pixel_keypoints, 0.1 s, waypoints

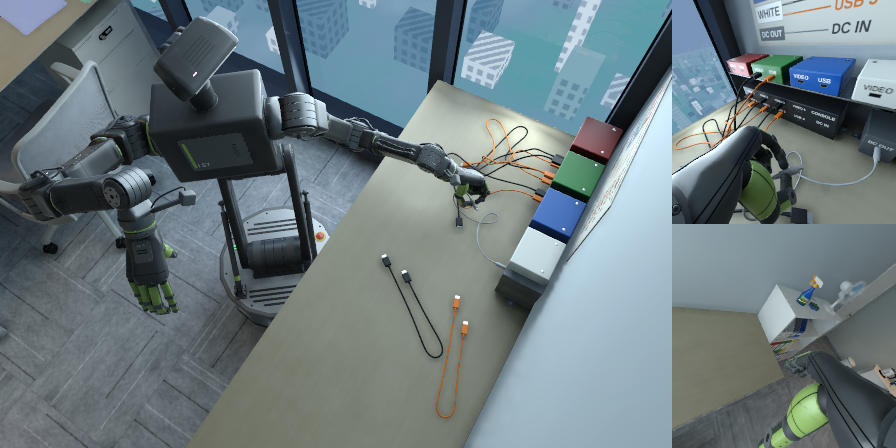R -331 114 1094, 8 44 89, 10 89 -45, 96, tips 15 -12 123, 21 106 124, 4 106 125, -13 107 122, -28 104 102. L 410 -58 1601, 25 78 57, -92 37 -10, 2, tips 18 -33 107, 20 -53 109, 6 -46 62, -10 -43 56, -22 -42 51. Base. Camera 1526, -8 -44 -89

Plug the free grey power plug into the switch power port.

R314549500337544500336624500 L638441505647486507650481508t500491494i501512491m500500500r501501501l500500500 B500500500
